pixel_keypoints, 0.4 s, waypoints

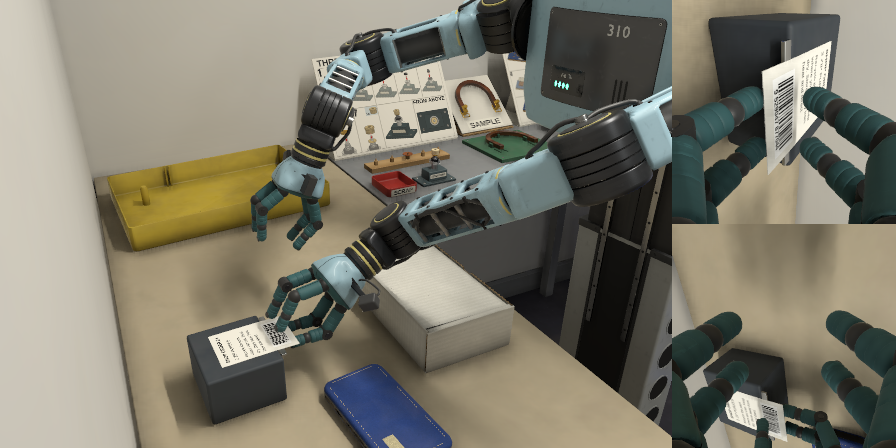R -99 15 999, -38 88 27, 86 23 46, 50, tips 18 -33 131, 19 33 131, -19 34 131, -19 -32 131. L -74 149 867, -77 63 -10, -48 -67 -57, 22, tips 19 19 131, 19 -19 131, -19 -19 131, -19 19 131. Base. Camera 607, -3 -89 -45

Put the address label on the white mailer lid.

R467416500424506501459518499t500501500i500499500r500500500 L510570497440635496456662500t500501501i500499500m500500500r500499500 B501500500
